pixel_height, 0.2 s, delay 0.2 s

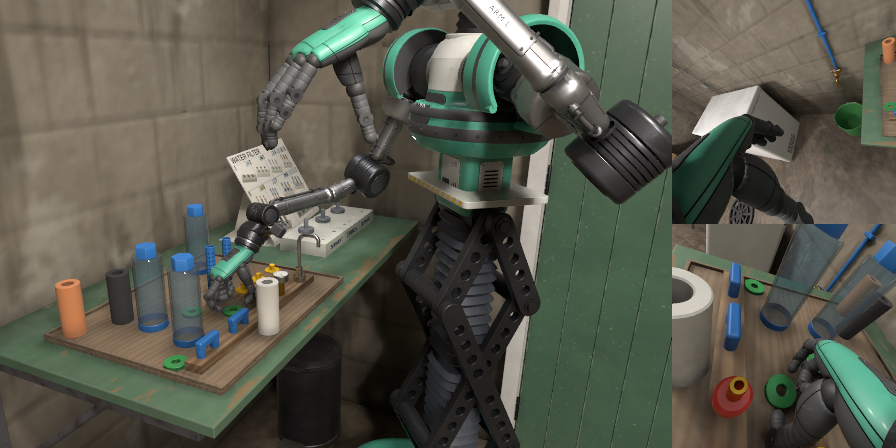R -219 525 1033, 11 98 -15, -81 0 -59, 32, tips 15 14 109, 16 79 109, 6 44 74, -10 40 66, -21 39 60. L -16 80 588, 0 100 0, 96 0 27, 96, tips 15 12 123, 21 -106 124, 4 -106 125, -13 -107 122, -28 -104 102. Base. Camera 542, 0 30 95, 100 -1 0

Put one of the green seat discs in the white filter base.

R233314005500500500490t501507498i501494499m500500500r500500500l500500500 L320134462 B500500500
